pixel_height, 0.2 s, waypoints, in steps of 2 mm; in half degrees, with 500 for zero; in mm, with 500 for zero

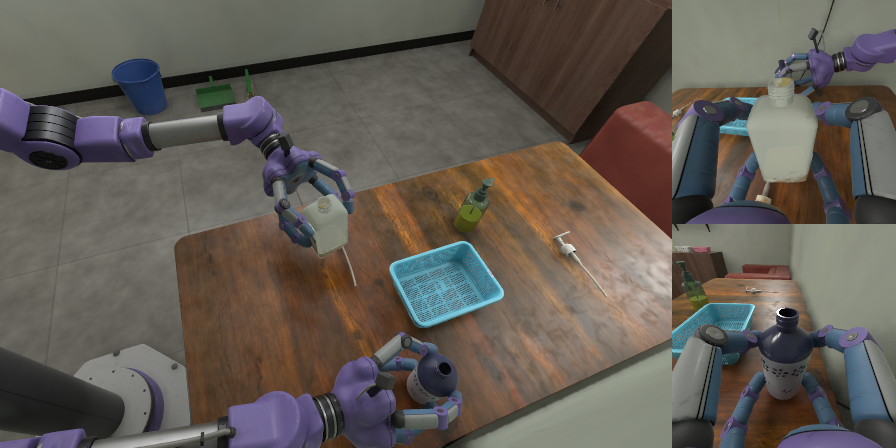R 179 630 135, 90 30 32, 5 66 -75, 80, tips 0 -51 178, 52 4 178, 2 49 178, -49 -3 178. L -4 557 411, 55 33 -77, -54 -56 -63, 98, tips 0 59 179, 59 -5 178, 4 -58 178, -59 4 178. Camera 1471, 3 80 59, 100 -3 0

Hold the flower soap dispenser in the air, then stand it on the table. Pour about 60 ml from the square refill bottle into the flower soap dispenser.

R427381418500501501486t501510497i485496496m498487496r513503496 L311225448492493504485t500489498i484504497m496515497r516496497
